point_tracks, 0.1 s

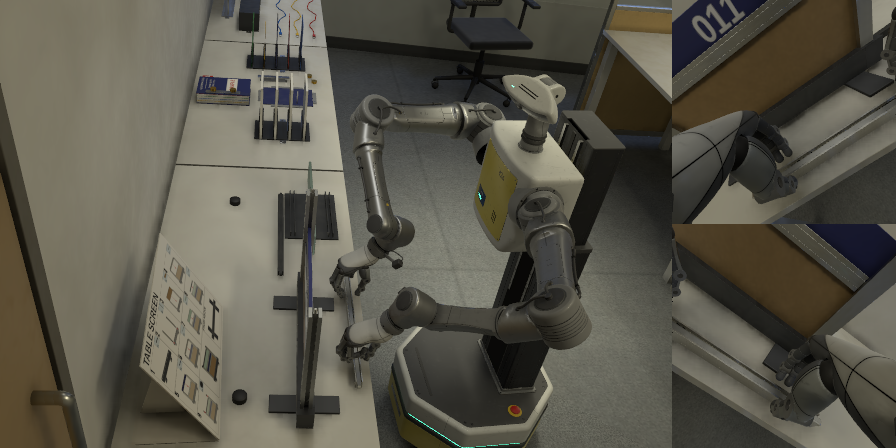R 39 190 1858, -9 80 59, -99 -3 -11, 28, tips 15 29 134, 26 73 135, 7 73 135, -11 43 71. L 55 334 1674, -10 76 64, 99 4 11, 28, tips 15 -29 134, 26 -73 135, 7 -72 135, -11 -43 71. Base. Camera 1317, 9 -79 -61
0: (353.2, 257.6, 1.787)
1: (357.3, 290.7, 1.860)
2: (340.4, 290.4, 1.855)
3: (0.015, 0.029, 0.134)
4: (0.026, 0.073, 0.135)
5: (0.007, 0.073, 0.135)
6: (-0.011, 0.043, 0.071)
10: (362.5, 323.2, 1.597)
11: (365.9, 354.7, 1.677)
12: (347.2, 354.5, 1.671)
13: (0.015, -0.029, 0.134)
14: (0.026, -0.073, 0.135)
15: (0.007, -0.072, 0.135)
16: (-0.011, -0.043, 0.071)
base: (0.000, 0.000, 0.000)

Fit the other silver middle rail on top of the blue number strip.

0: (352.5, 261.7, 1.797)
1: (353.9, 294.4, 1.869)
2: (342.3, 294.3, 1.865)
3: (0.017, 0.039, 0.134)
4: (0.026, 0.066, 0.136)
5: (0.007, 0.065, 0.136)
10: (361.6, 327.5, 1.607)
11: (362.5, 358.6, 1.685)
12: (348.9, 358.4, 1.682)
13: (0.016, -0.036, 0.134)
14: (0.026, -0.065, 0.135)
15: (0.007, -0.064, 0.135)
16: (-0.011, -0.043, 0.070)
